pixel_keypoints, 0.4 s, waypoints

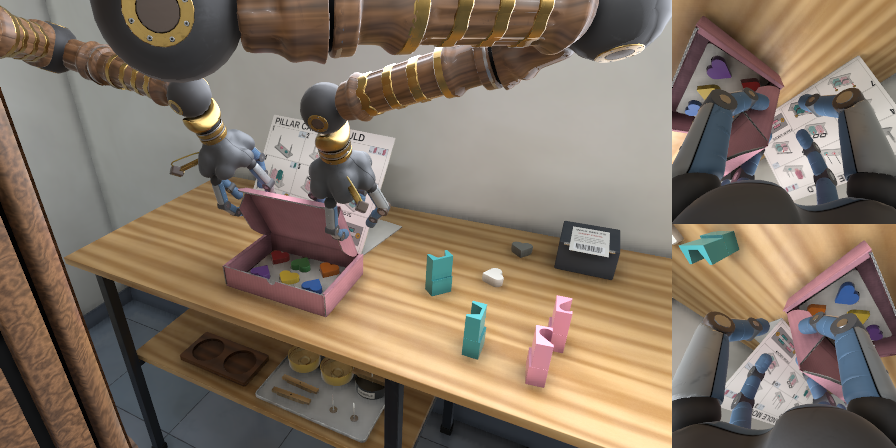R 32 -16 991, 18 61 77, -90 -22 38, 63, tips 0 -41 179, 41 0 179, -1 41 179, -42 0 179. L -197 -67 1105, 29 63 72, -86 -15 48, 63, tips 0 42 179, 42 0 179, 0 -41 179, -41 0 179. Base. Camera 1425, -4 -88 -47

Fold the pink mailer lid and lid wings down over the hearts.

R497459487530517492491503495t500500500i503503501m500500500r500500500 L385426488396472495426480491t500500500i501497500m500500500r500500500 B500500500
